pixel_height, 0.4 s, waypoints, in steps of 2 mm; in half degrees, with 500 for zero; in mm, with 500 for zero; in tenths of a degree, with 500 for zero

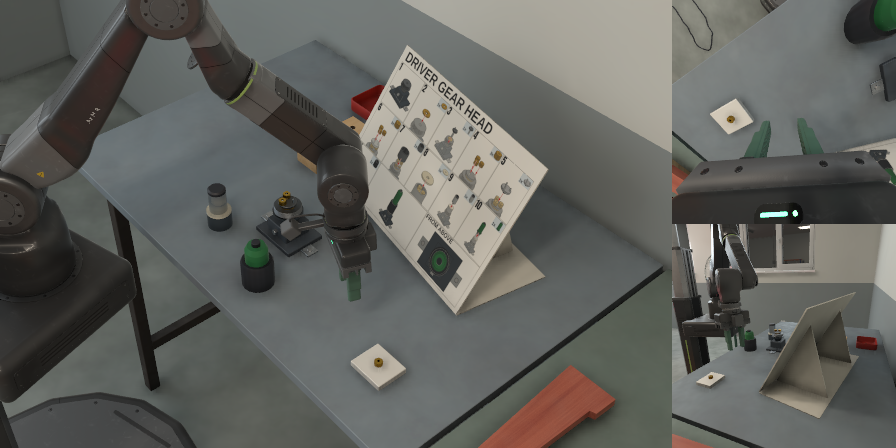R 23 1148 1119, 6 100 2, -27 0 96, 38. Base. Camera 2022, 0 67 74, 100 0 0

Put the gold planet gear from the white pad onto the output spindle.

R378345419499509506500 B500500500
